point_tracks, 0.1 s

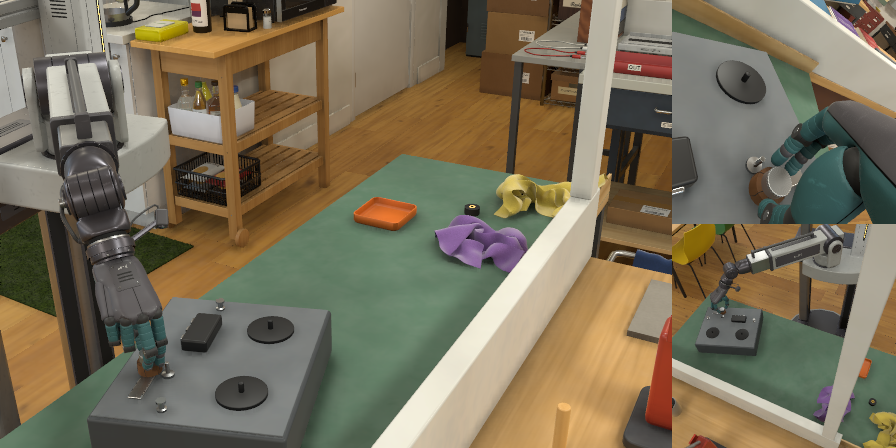R -262 177 1163, 1 90 45, 50 38 -78, 31, tips 15 24 122, 24 70 123, 6 71 122, -9 31 78, -18 32 70. Base. Camera 777, -1 -90 -43
0: (136.6, 275.5, 1.110)
1: (140.8, 341.1, 1.183)
2: (152.8, 359.5, 1.143)
3: (0.015, 0.024, 0.122)
4: (0.024, 0.070, 0.123)
5: (0.006, 0.071, 0.122)
6: (-0.009, 0.031, 0.078)
7: (-0.018, 0.032, 0.070)
base: (0.000, 0.000, 0.000)

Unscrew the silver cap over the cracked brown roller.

0: (137.8, 274.7, 1.110)
1: (150.5, 339.7, 1.185)
2: (144.4, 360.7, 1.139)
4: (0.024, 0.069, 0.123)
5: (0.006, 0.070, 0.122)
6: (-0.009, 0.031, 0.077)
7: (-0.018, 0.033, 0.071)
